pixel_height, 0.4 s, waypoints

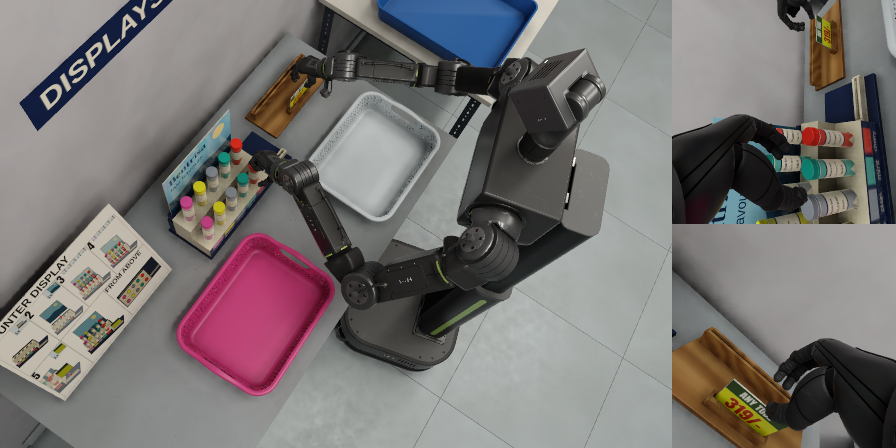R 109 1509 1030, -11 99 8, -84 -14 52, 22, tips 12 22 104, 20 57 105, 5 57 105, -9 34 56, -18 33 50. L -3 1415 673, -46 88 -10, 25 2 -97, 41, tips 12 -12 105, 20 -66 105, 5 -66 106, -8 -34 55, -18 -33 50. Base. Camera 1641, 13 93 36, 99 -14 0

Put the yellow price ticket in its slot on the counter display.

R298089082499502501501t500500500i499500499m500500500r500500500l501500500 L258173226500500500501t500501500i500500500m500500500r500500499l500500499 B500500500
